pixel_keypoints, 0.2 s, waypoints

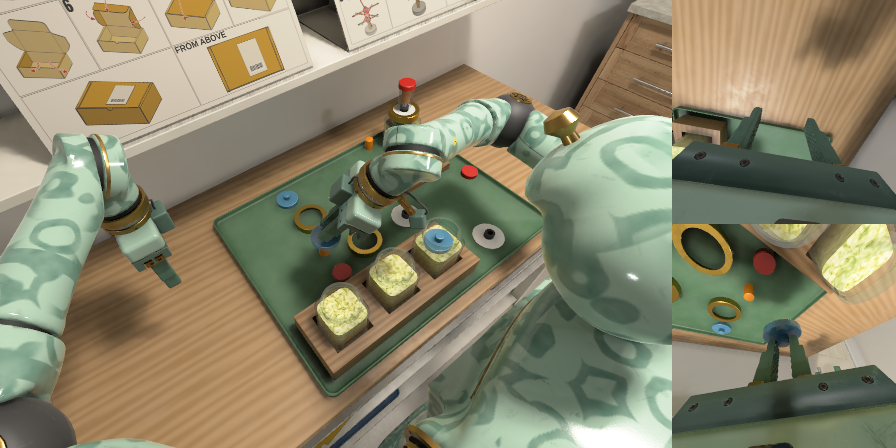R -15 8 609, -55 47 69, -9 79 -61, 16. L -276 65 573, 3 62 79, -59 -63 51, 60. Base. Camera 662, -4 -61 -79

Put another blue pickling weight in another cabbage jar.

R538476428491529424491545438 L293488500
